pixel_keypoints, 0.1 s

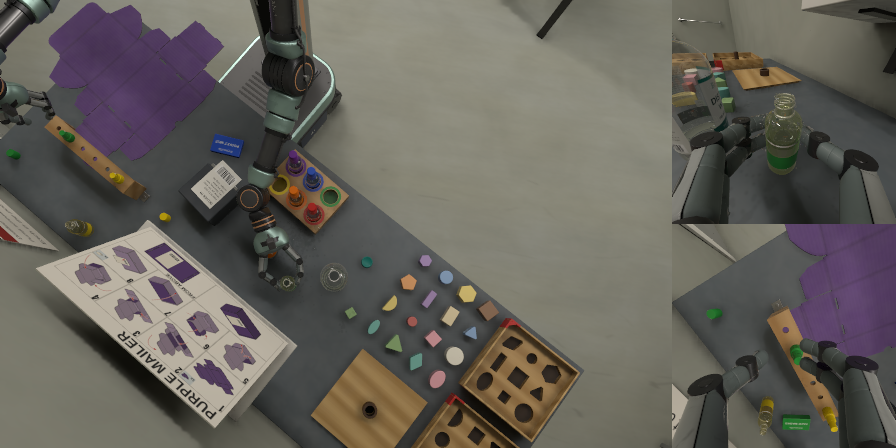R -745 -268 1179, -1 16 99, 89 -45 8, 34, tips 0 -26 145, 12 25 146, -12 25 147. L -127 150 1228, 35 93 12, -93 36 -6, 30, tips 0 23 145, 12 -24 146, -12 -24 146. Base. Camera 1303, 0 -17 -99

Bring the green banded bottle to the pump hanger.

R168307499192344499210332499t500500500i500500500m500500500 L430516473440586473453579472t500471487i500525490m500524492 B500500500
